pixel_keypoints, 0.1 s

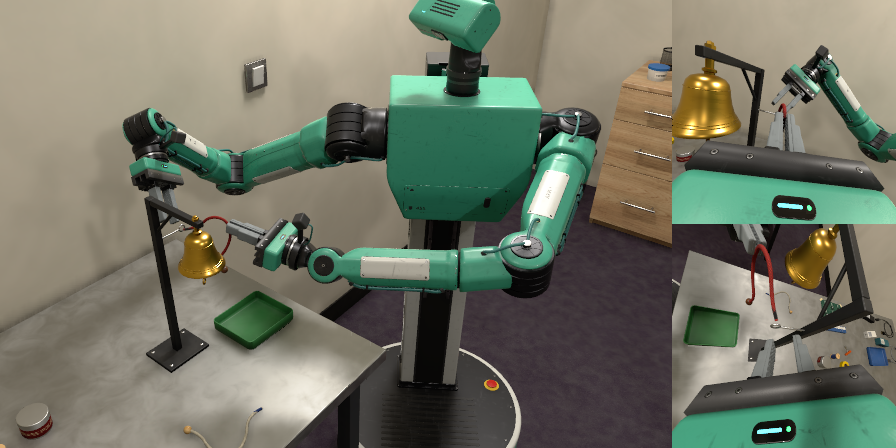R -354 -15 1305, 30 93 -22, -42 -7 -90, 27. L -206 7 1254, -92 -35 19, 36 -50 79, 5. Camera 987, 0 -85 -52

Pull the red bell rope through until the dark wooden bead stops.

R319411500 L449534501399500499394506503
